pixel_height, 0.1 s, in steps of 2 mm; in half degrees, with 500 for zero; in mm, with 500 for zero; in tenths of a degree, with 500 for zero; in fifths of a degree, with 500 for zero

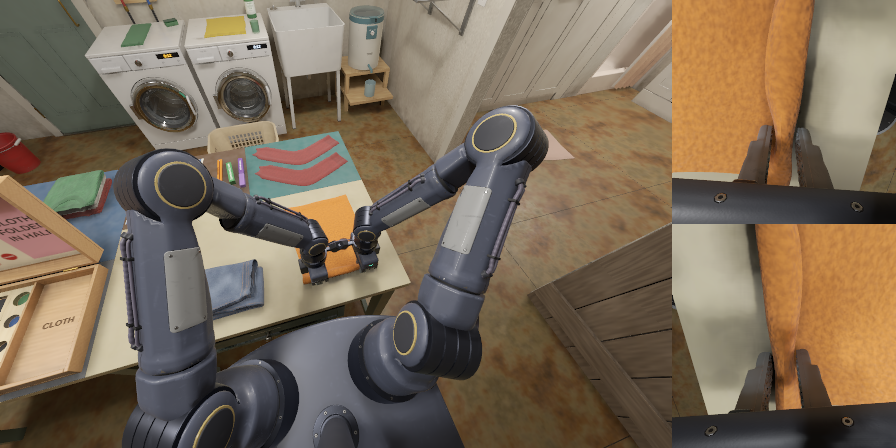R 81 717 327, 1 100 -5, -28 5 96, 21. L -57 718 287, 2 100 -5, 28 -5 -96, 21. Base. Head -16 56. Camera 1556, 0 83 56, 100 0 0

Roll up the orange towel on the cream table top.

R360264420 L317276419500500500500 B500500500
